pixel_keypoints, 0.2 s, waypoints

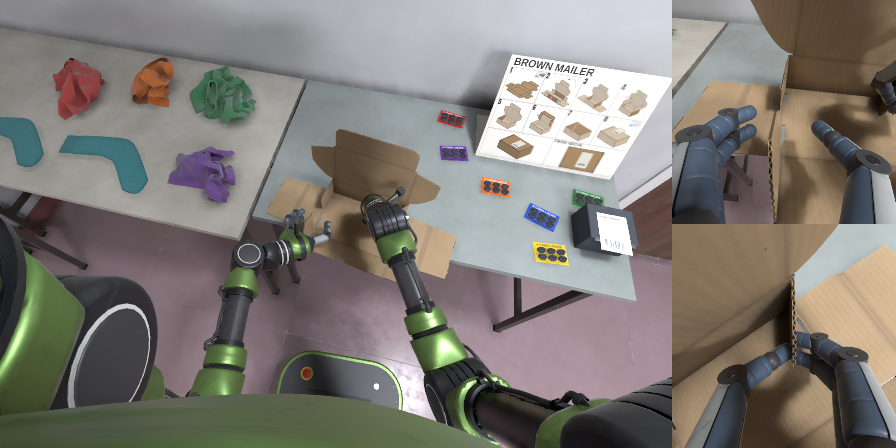R 148 -15 937, 36 15 92, 62 70 -36, 0, tips 0 2 141, 12 17 146, -12 16 145. L -63 -10 907, 33 -52 79, 93 32 -17, 60, tips 0 39 145, 12 -38 147, -12 -38 147. Base. Camera 1642, 0 -47 -89

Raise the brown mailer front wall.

R540483513548492511553499512t500517489i500479492m500483493 L462518540492488534468476532t500500500i500500500m500499500 B500500500
